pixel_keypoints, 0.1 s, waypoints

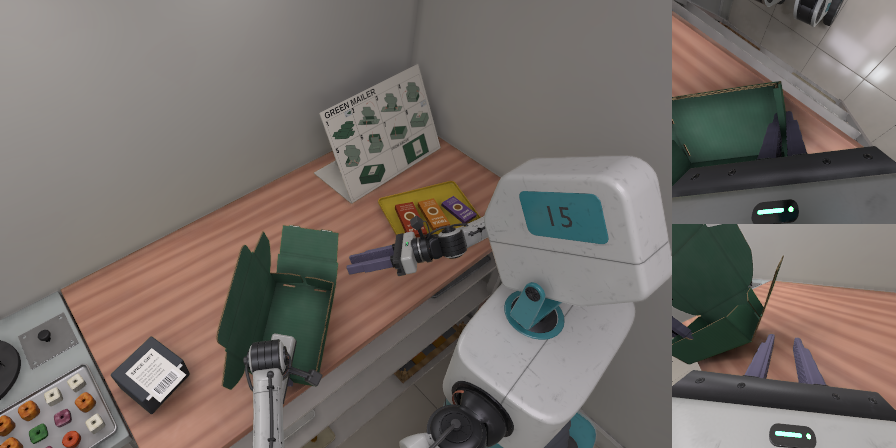R 46 105 1278, -92 23 32, 18 -48 86, 36. L -110 356 1130, 6 43 90, -18 89 -41, 9. Base. Camera 1108, 0 -67 -74

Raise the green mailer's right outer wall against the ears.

R560544499515567499518550499 L443716500451735501453722498
